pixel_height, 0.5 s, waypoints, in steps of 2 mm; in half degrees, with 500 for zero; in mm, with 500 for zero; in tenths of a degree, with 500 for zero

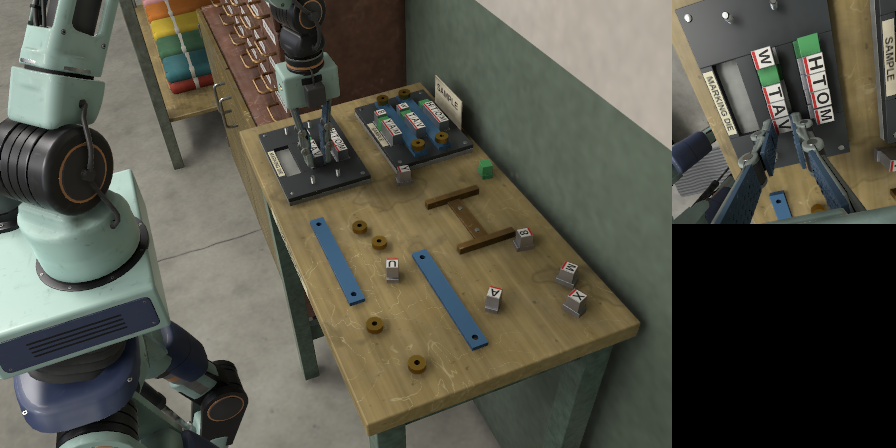R -101 713 969, -1 100 0, 94 1 34, 20. Base. Camera 1622, -6 68 73, 100 9 0

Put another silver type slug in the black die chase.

R316152454500500500510 B500500500
